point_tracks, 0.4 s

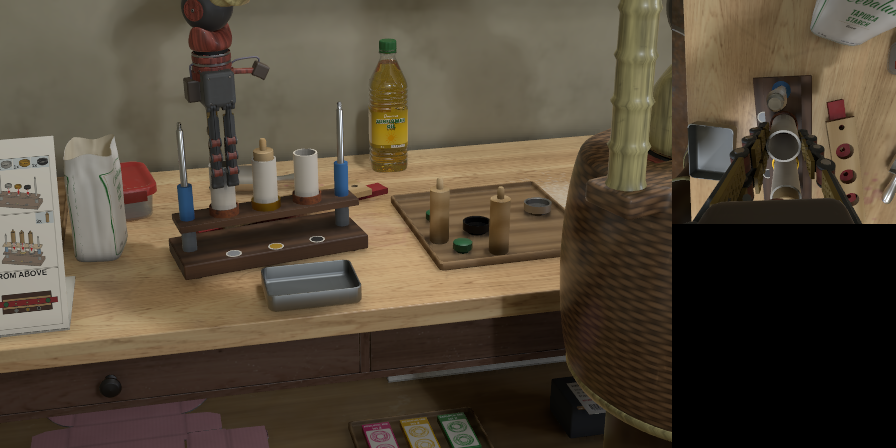R -195 -91 1725, 4 92 38, -34 -35 87, 40. Camera 742, -3 -92 -39
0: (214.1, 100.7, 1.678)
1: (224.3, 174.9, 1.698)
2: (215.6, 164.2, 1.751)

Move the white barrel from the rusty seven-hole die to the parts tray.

0: (212.9, 90.2, 1.672)
1: (222.4, 164.0, 1.697)
2: (215.1, 155.2, 1.740)
